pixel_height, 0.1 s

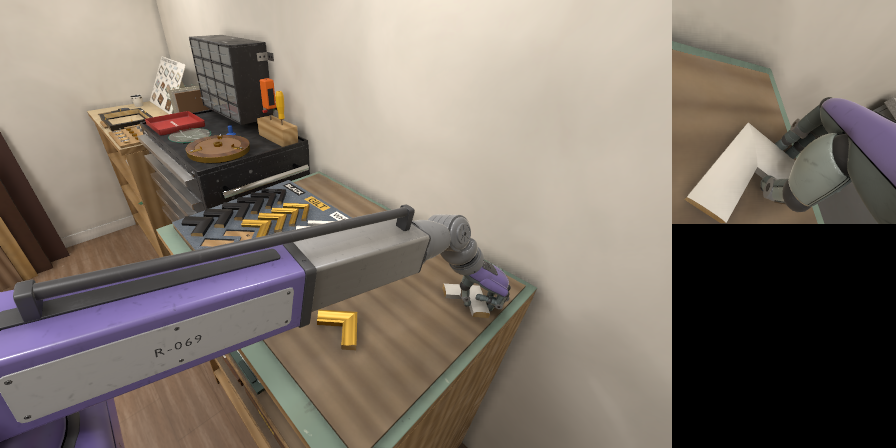R 325 563 514, 1 100 0, 100 -1 -4, 30, tips 17 24 123, 21 70 123, 4 69 124, -8 32 78, -19 33 70. Base. Camera 590, 0 57 82, 100 -1 0

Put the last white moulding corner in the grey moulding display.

R478300027500500500484t501523494i500487498m500490497r500500500l500500500 B500500500
